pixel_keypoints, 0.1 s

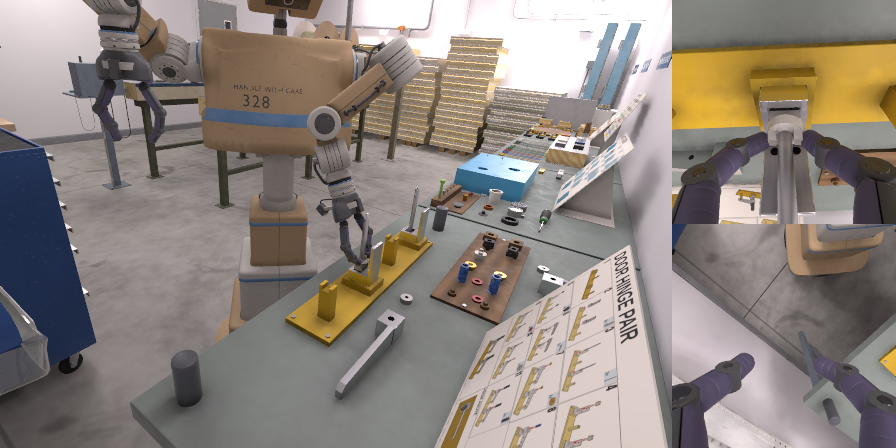R -390 -173 691, -8 90 42, 99 4 9, 50, tips 0 -33 146, 0 33 147. L 59 74 817, 28 94 17, 57 -31 76, 24, tips 0 22 145, 0 -19 146. Base. Camera 1311, 8 -90 -42

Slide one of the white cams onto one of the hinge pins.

R289265500280364500320367500t500499499i500500500 L510474502527545494521552509t500494498i500509497
